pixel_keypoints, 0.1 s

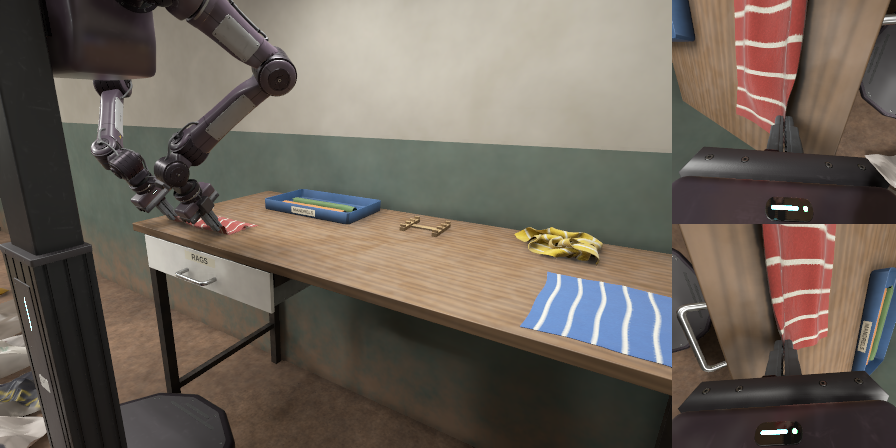R -342 5 1123, 32 65 69, 45 -74 49, 2. L -514 -28 1234, 32 65 69, -46 74 -49, 2. Base. Camera 1202, 0 -96 -28

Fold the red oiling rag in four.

R355461497378507499380501495 L311448497334490500337486496 B500500500
